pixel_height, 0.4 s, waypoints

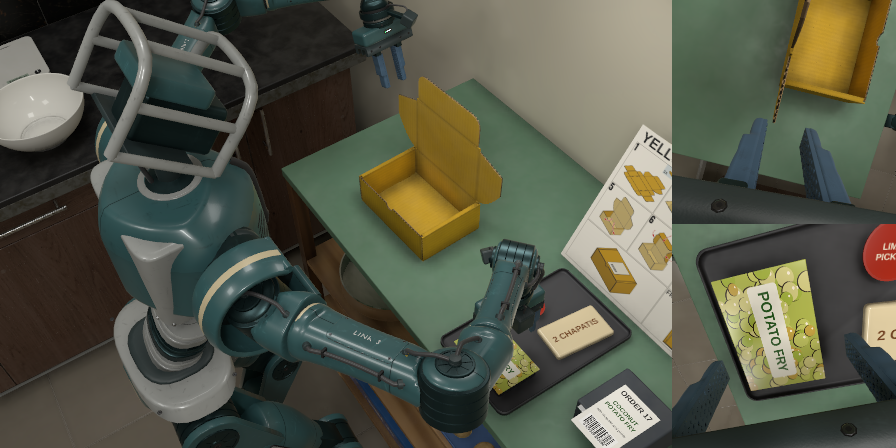R 179 1165 752, -2 100 -2, 86 2 51, 101. L 19 1014 1301, 17 95 -27, -83 -1 -56, 30. Base. Camera 1243, -7 74 66, 100 10 0

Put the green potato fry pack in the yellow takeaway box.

R494353026499501499500 L392077230500500500500 B500500500
